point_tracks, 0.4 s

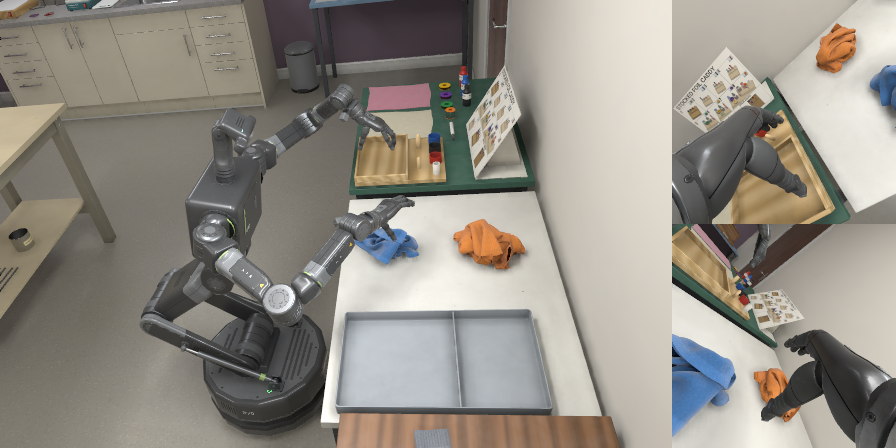R 201 -10 1809, 63 40 67, 34 -91 23, 96, tips 15 -12 123, 21 106 124, 4 106 125, -13 107 122, -28 104 102. L 147 -280 2077, 13 78 61, -98 -1 21, 96, tips 15 12 123, 21 -106 124, 4 -106 125, -13 -107 122, -28 -104 102. Base. Camera 1305, -13 -78 -61
0: (376.5, 203.8, 1.729)
1: (392.7, 236.7, 1.796)
2: (404.1, 203.3, 1.823)
3: (0.015, -0.012, 0.123)
4: (0.021, 0.106, 0.124)
5: (0.004, 0.106, 0.125)
6: (-0.013, 0.107, 0.122)
7: (-0.028, 0.104, 0.102)
10: (372.5, 116.3, 2.004)
11: (359.6, 146.2, 2.089)
12: (391.2, 145.6, 2.065)
13: (0.015, 0.012, 0.123)
14: (0.021, -0.106, 0.124)
15: (0.004, -0.106, 0.125)
16: (-0.013, -0.107, 0.122)
17: (-0.028, -0.104, 0.102)
base: (0.000, 0.000, 0.000)

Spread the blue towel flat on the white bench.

0: (377.9, 207.6, 1.730)
1: (382.8, 241.6, 1.809)
2: (400.1, 211.3, 1.837)
10: (372.5, 116.4, 2.004)
11: (359.6, 146.3, 2.089)
12: (391.2, 145.7, 2.065)
